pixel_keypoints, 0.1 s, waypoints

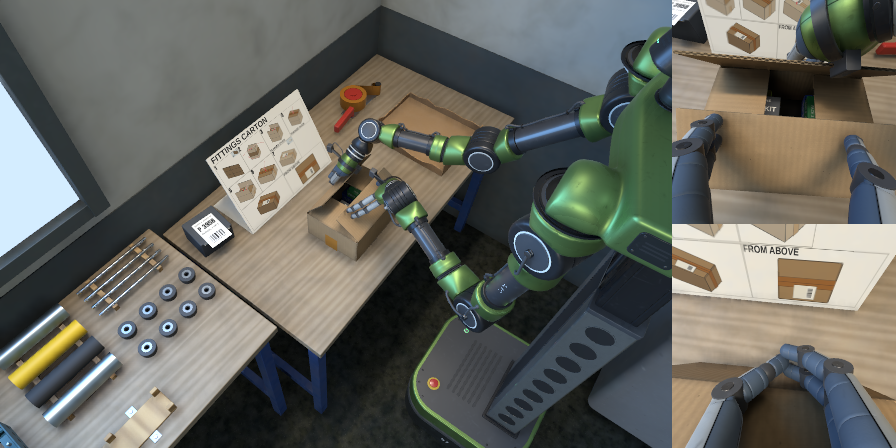R -9 -153 1656, -40 35 85, 45 -73 52, 0, tips 0 -3 144, 12 5 146, -12 5 146. L 95 -82 1535, -53 14 84, 60 -64 48, 126, tips 0 76 145, 12 -74 147, -12 -76 146. Base. Camera 1368, 1 -58 -82

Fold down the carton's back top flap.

R511406500494436499499427502t500501500i500500500 L544446519537444520511485519t500499500i500500500m500501501 B500499500
